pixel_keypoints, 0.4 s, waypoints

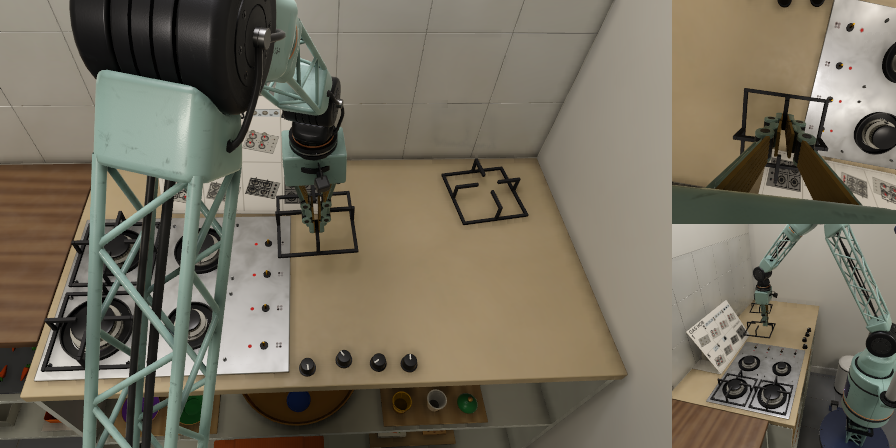R -44 -6 1106, -1 61 79, -100 7 -7, 7. Camera 1005, 3 -61 -79

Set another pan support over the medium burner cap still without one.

R406452480416506481408506482
